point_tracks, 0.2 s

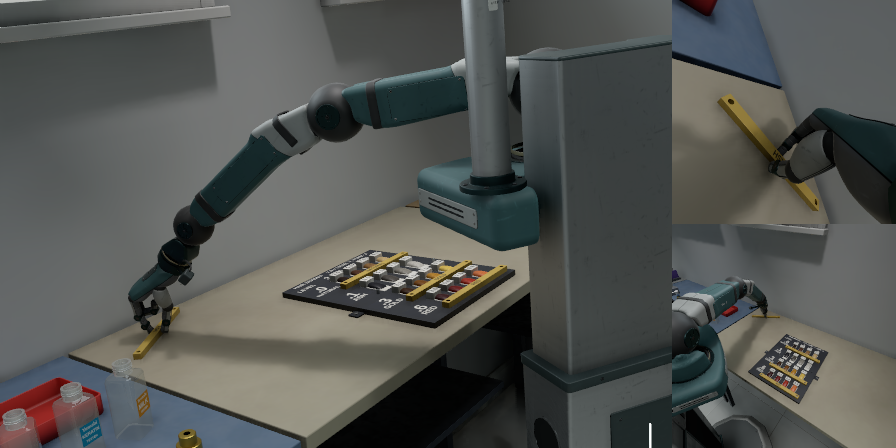R -352 203 1558, 12 89 43, -99 8 11, 4, tips 16 34 125, 15 61 126, 7 44 68. Base. Camera 582, -11 -96 -26
0: (142.4, 273.3, 1.506)
1: (162.0, 325.7, 1.556)
2: (150.4, 326.6, 1.559)
3: (0.016, 0.034, 0.125)
4: (0.015, 0.061, 0.126)
5: (0.007, 0.044, 0.068)
base: (0.000, 0.000, 0.000)

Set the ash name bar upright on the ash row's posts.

0: (142.8, 276.4, 1.494)
1: (161.0, 325.4, 1.557)
2: (150.9, 326.6, 1.557)
3: (0.015, 0.040, 0.123)
4: (0.016, 0.055, 0.124)
base: (0.000, 0.000, 0.001)
